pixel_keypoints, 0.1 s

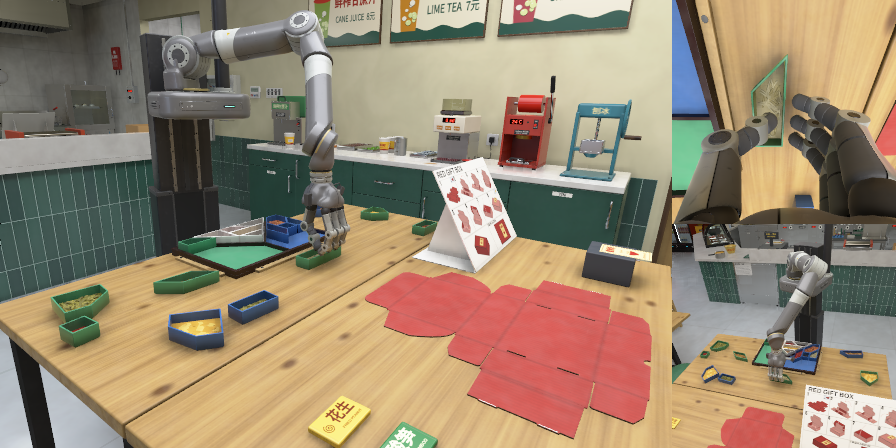R -36 56 1189, 2 97 25, 79 14 -59, 16, tips 0 -21 176, 30 19 178, 0 19 178, -30 18 178. Base. Camera 448, 2 -96 -28

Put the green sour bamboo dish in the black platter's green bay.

R485473503480534505492538501t500500500i500500500m500500500r500500500 B500500500
